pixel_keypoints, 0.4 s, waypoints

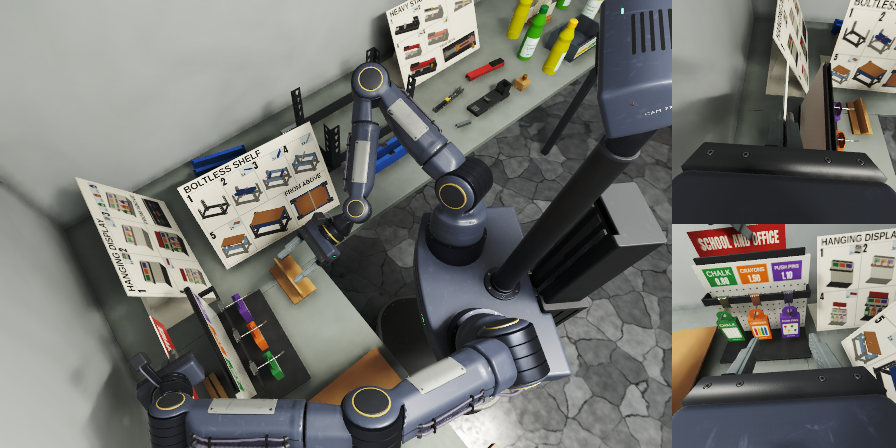R -116 107 1033, -76 64 11, -55 -72 43, 71. L -343 277 842, -38 -16 91, 83 -50 26, 2. Base. Camera 1149, -3 -50 -87

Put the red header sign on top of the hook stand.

R489518500463582500445541500 L350686466349644469341652470 B500500500
